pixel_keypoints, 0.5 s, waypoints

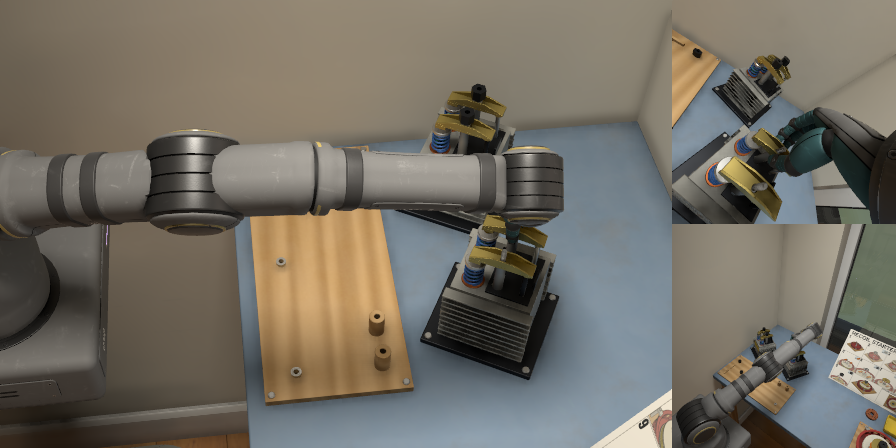R 206 4 1200, 0 64 77, 34 -72 60, 13, tips 13 27 104, 20 53 105, 6 52 105. Base. Camera 1071, 0 -64 -77

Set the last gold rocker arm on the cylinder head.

R693391496676509500680490493t501511497i499495499m500494497 B500500500
